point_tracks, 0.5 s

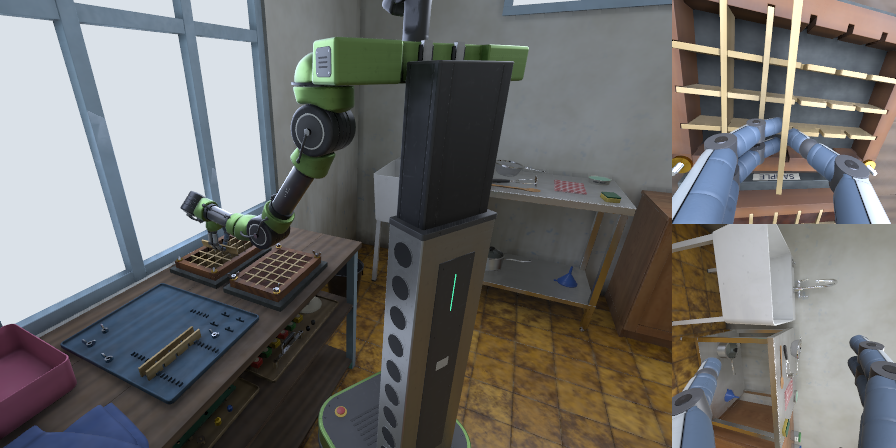R 513 -250 1593, 29 -12 95, 8 -99 -14, 126, tips 0 -75 146, 12 74 147, -12 74 147. L -455 88 1374, 6 86 51, 42 -49 77, 1, tips 0 10 145, 12 -8 146, -12 -8 147. Base. Camera 721, -1 -92 -40
0: (445.5, 168.4, 1.479)
1: (443.2, 185.1, 1.603)
2: (447.0, 153.4, 1.582)
3: (0.000, -0.075, 0.146)
4: (0.012, 0.074, 0.147)
5: (-0.012, 0.074, 0.147)
10: (214.7, 219.2, 1.312)
11: (223.6, 243.5, 1.382)
12: (220.0, 246.4, 1.366)
13: (0.000, 0.010, 0.145)
14: (0.012, -0.008, 0.146)
15: (-0.012, -0.008, 0.147)
base: (0.000, 0.000, 0.000)

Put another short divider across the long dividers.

0: (445.7, 168.4, 1.478)
1: (443.3, 185.0, 1.602)
2: (447.2, 153.4, 1.581)
10: (216.1, 219.4, 1.332)
11: (224.8, 243.5, 1.401)
12: (221.3, 246.1, 1.386)
13: (0.000, 0.000, 0.140)
14: (0.012, -0.001, 0.143)
15: (-0.012, 0.000, 0.143)
